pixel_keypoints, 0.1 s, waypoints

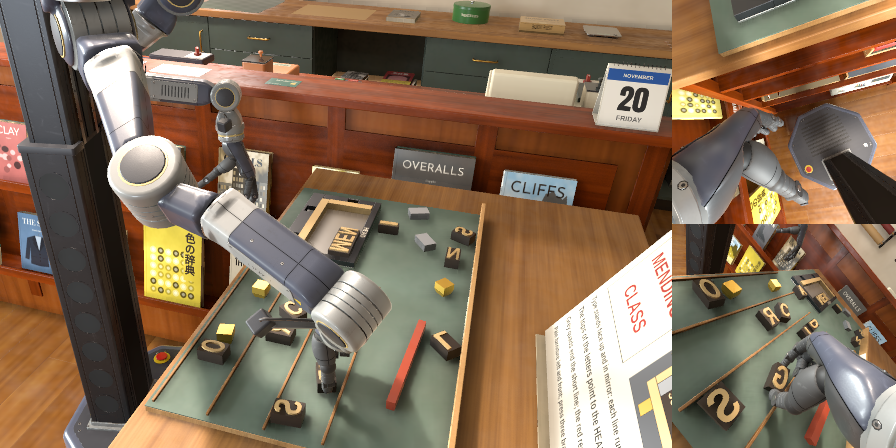R -14 210 840, -3 85 53, -8 -53 84, 23, tips 15 20 124, 15 73 125, 6 43 73, -10 40 65, -21 39 59. L -267 -65 1383, -56 79 25, -82 -50 -27, 96, tips 15 12 123, 21 -106 124, 4 -106 125, -13 -107 122, -28 -104 102. Base. Camera 645, 3 -86 -51

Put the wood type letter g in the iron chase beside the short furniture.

R491617496490723505488701490t501512498i502488497m500500496r500500496l501500498 L413396500366439501408476501 B501500500
